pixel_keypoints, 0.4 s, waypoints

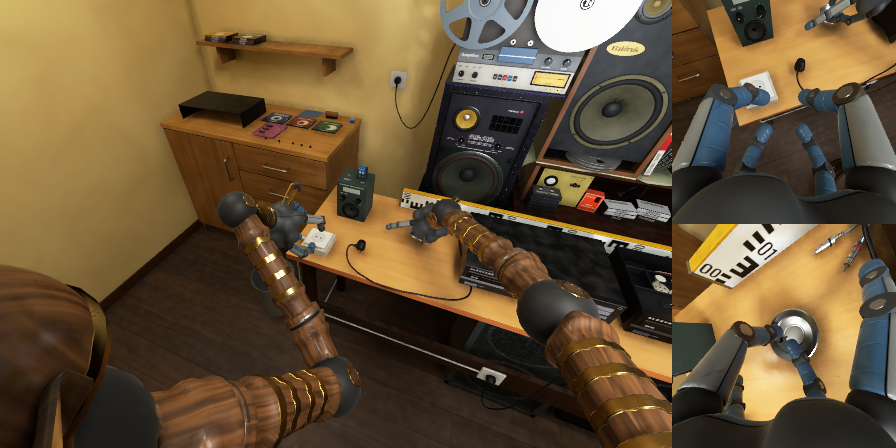R 325 16 1141, 4 17 98, -4 99 -17, 12, tips 0 -16 179, 124 0 173, 0 16 178, -125 0 173. L -82 24 909, 48 19 86, 86 -30 -41, 62, tips 0 41 179, 40 0 178, 0 -40 179, -41 0 179. Camera 813, 0 -75 -66

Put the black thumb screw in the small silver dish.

R596485469586486473586503471t500500500i515500489m500501500r487500491 L447499501485503499460516503t500501500i500500500m501499500r500500500
